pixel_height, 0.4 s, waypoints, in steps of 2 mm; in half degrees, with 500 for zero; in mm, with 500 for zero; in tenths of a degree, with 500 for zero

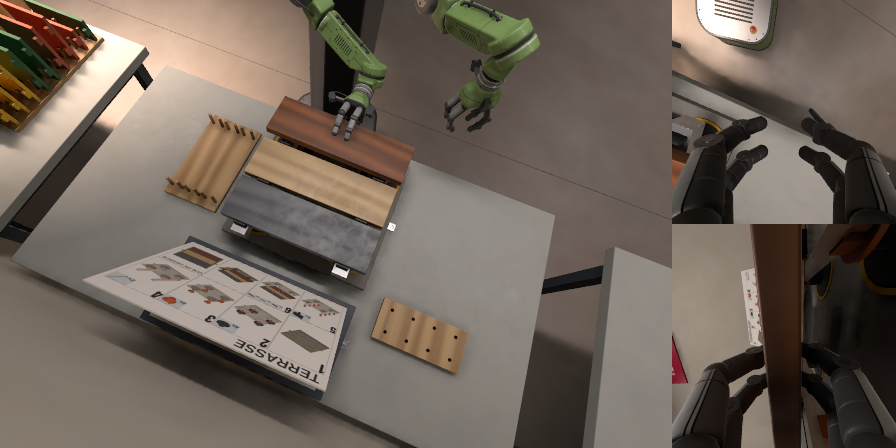R 57 750 520, -39 0 -92, 0 100 0, 14, tips 18 -15 145, 18 15 146, -18 16 146, -18 -15 146. L 392 718 561, 0 100 0, 100 0 4, 37, tips 18 26 147, 18 -27 147, -18 -26 146, -18 26 146. Base. Camera 1691, 5 94 33, 100 -6 0

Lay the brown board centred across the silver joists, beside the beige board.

R340138468500500499486t500523488i500464478m500464479r500536479 L460121487500500500499t500500500i500500500m500500500r500501500 B500500500
